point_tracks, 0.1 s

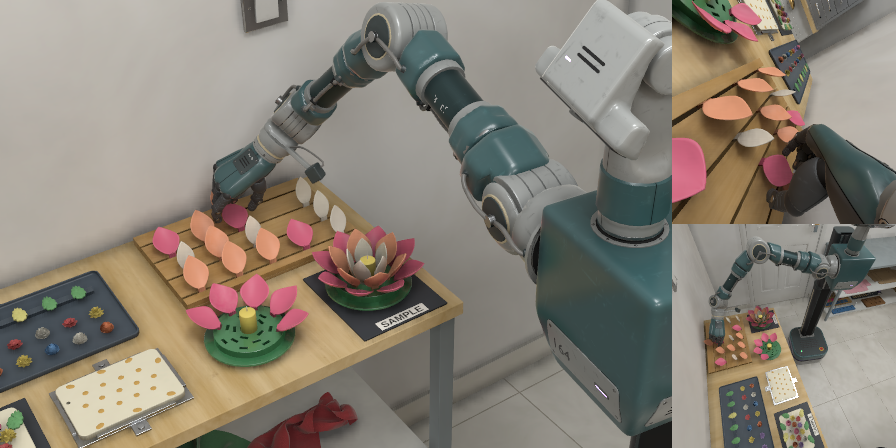R -179 -23 1787, -18 58 79, -85 32 -43, 34, tips 15 13 124, 15 80 125, 6 44 74, -10 40 66, -21 39 59. Base. Camera 1035, -5 -82 -57
0: (241.5, 168.3, 1.691)
1: (247.6, 205.6, 1.798)
2: (220.7, 215.1, 1.775)
3: (0.015, 0.013, 0.124)
4: (0.015, 0.080, 0.125)
5: (0.006, 0.044, 0.074)
6: (-0.010, 0.040, 0.066)
7: (-0.021, 0.039, 0.059)
base: (0.000, 0.000, 0.000)

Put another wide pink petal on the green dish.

0: (241.5, 169.3, 1.691)
1: (245.4, 207.3, 1.796)
2: (222.9, 215.2, 1.776)
3: (0.015, 0.019, 0.124)
4: (0.015, 0.076, 0.125)
5: (0.006, 0.044, 0.073)
6: (-0.010, 0.040, 0.065)
7: (-0.021, 0.039, 0.058)
